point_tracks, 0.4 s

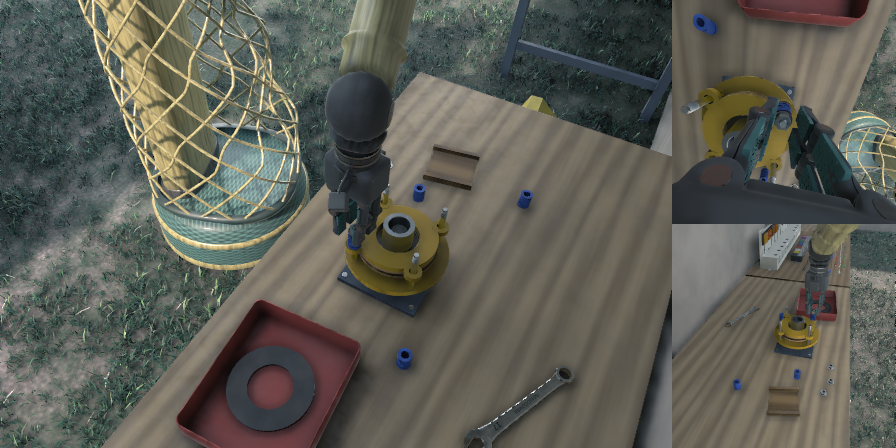R 30 -1 865, 0 63 78, -78 -48 40, 25. Camera 815, 0 -64 -77
0: (356.0, 168.5, 0.772)
1: (365.3, 229.2, 0.856)
2: (342.8, 215.6, 0.874)

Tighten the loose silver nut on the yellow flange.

0: (356.3, 168.7, 0.772)
1: (367.9, 220.4, 0.867)
2: (340.2, 224.5, 0.862)
